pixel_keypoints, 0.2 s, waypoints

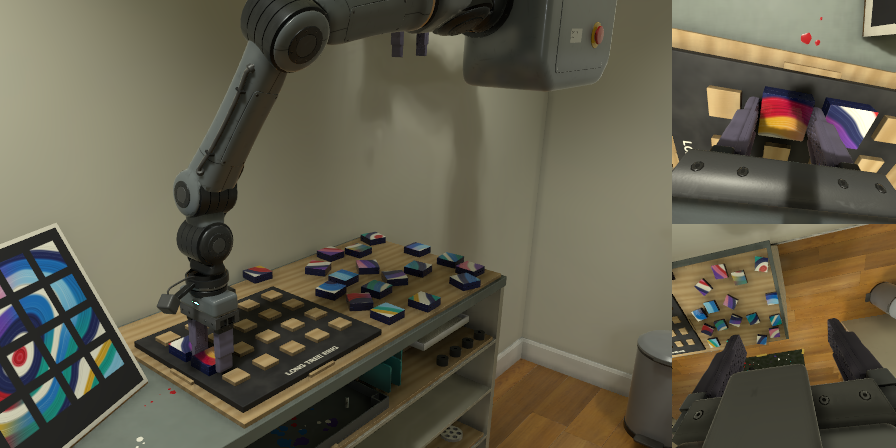R 186 -435 1586, -1 95 31, 66 -22 71, 94. L -209 223 1059, -1 95 31, -75 -21 63, 54. Base. Camera 577, 1 -95 -31

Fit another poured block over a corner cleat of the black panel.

R574167500 L372593498361678501392704495 B500500500
